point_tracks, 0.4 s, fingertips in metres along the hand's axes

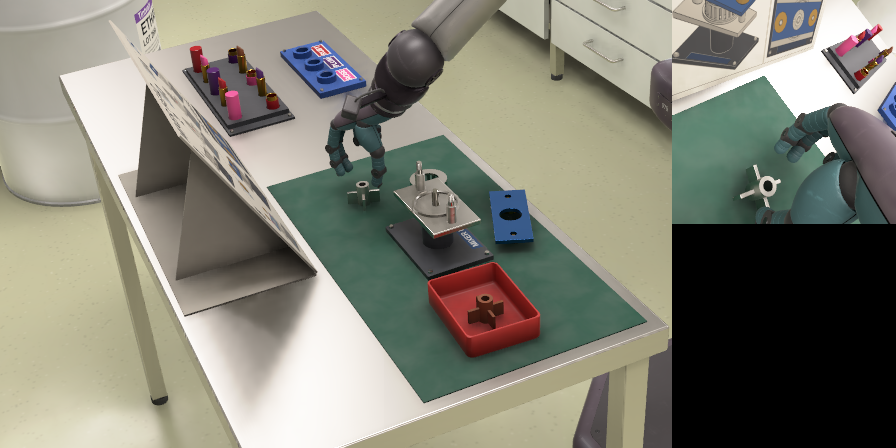R 36 -77 1663, 10 84 54, -71 -32 63, 51, tips 15 14 124, 23 80 126, 6 80 125, -10 41 66, -21 39 59. Base. Camera 903, -10 -83 -55
0: (351.5, 98.5, 1.598)
1: (376.4, 177.9, 1.640)
2: (341.9, 164.0, 1.685)
3 thumb: (0.015, 0.014, 0.124)
4 index: (0.023, 0.080, 0.126)
5 middle: (0.006, 0.080, 0.125)
6 ring: (-0.010, 0.041, 0.066)
7 little: (-0.021, 0.039, 0.059)
base: (0.000, 0.000, 0.000)

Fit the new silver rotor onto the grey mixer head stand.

0: (352.0, 105.4, 1.603)
1: (374.4, 183.4, 1.649)
2: (344.2, 171.0, 1.687)
3 thumb: (0.015, 0.019, 0.124)
4 index: (0.023, 0.075, 0.126)
5 middle: (0.006, 0.075, 0.125)
7 little: (-0.022, 0.040, 0.059)
